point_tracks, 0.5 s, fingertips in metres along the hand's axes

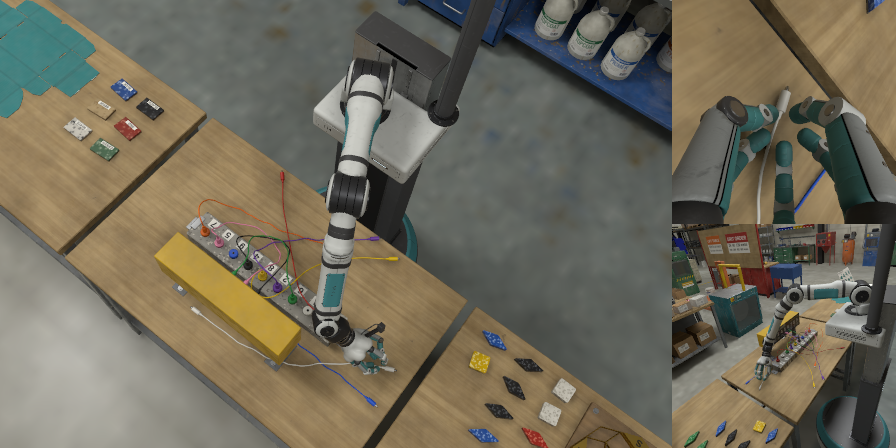R 122 408 1933, 60 56 57, -58 80 -17, 28, tips 0 -22 147, 21 -7 146, 13 18 147, -13 18 146, -21 -7 147. Base. Camera 1965, 6 -42 -90
0: (352.2, 341.7, 1.864)
1: (380.3, 353.1, 1.937)
2: (371.2, 366.6, 1.928)
3 thumb: (0.000, -0.022, 0.147)
4 index: (0.021, -0.007, 0.146)
5 middle: (0.013, 0.018, 0.147)
6 ring: (-0.013, 0.018, 0.146)
7 little: (-0.021, -0.007, 0.147)
base: (0.000, 0.000, 0.000)

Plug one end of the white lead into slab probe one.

0: (360.8, 347.7, 1.881)
1: (388.5, 358.8, 1.953)
2: (379.4, 372.3, 1.945)
3 thumb: (0.000, -0.021, 0.147)
5 middle: (0.013, 0.018, 0.146)
7 little: (-0.021, -0.006, 0.146)
